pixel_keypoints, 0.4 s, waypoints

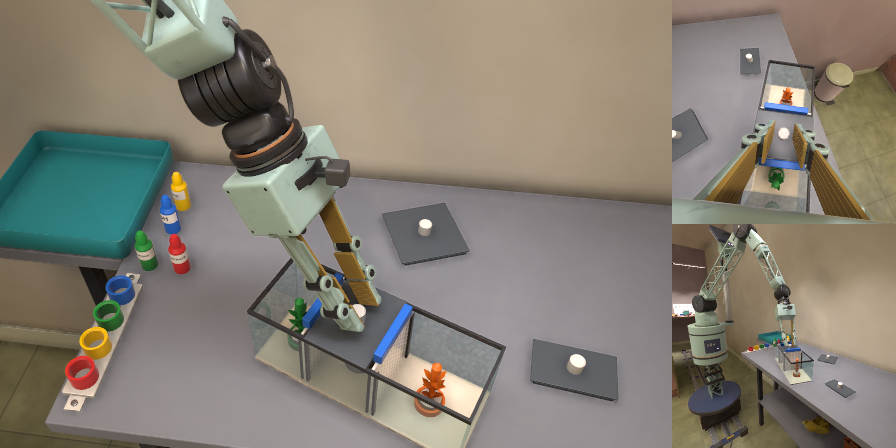R 26 105 856, 41 78 48, -50 63 -59, 37. Base. Camera 1653, 0 -69 -72

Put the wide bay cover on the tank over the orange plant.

R497439485541527491523569489 B500500500
